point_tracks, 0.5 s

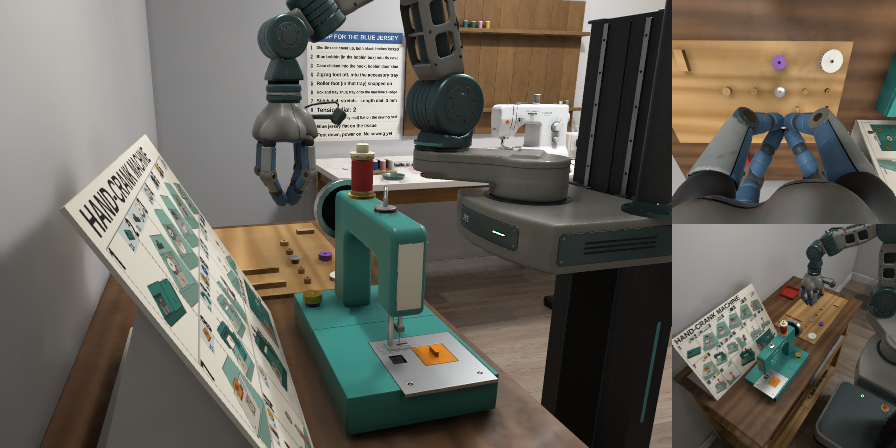R -88 -52 908, 0 97 25, -49 22 -84, 8, tips 0 -13 157, 12 0 158, 0 14 157, -14 0 157. Base. Camera 324, 0 -97 -26
0: (283.6, 124.6, 0.878)
1: (289.7, 192.4, 0.920)
2: (280.8, 195.1, 0.897)
3: (0.000, -0.013, 0.157)
4: (0.012, 0.000, 0.158)
5: (0.000, 0.014, 0.157)
6: (-0.014, 0.000, 0.157)
base: (0.000, 0.000, 0.000)

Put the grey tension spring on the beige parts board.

0: (286.7, 158.9, 0.958)
1: (291.0, 220.2, 0.997)
2: (285.1, 222.5, 0.980)
3: (0.000, -0.007, 0.154)
4: (0.003, 0.000, 0.153)
5: (0.000, 0.004, 0.153)
6: (-0.006, 0.000, 0.153)
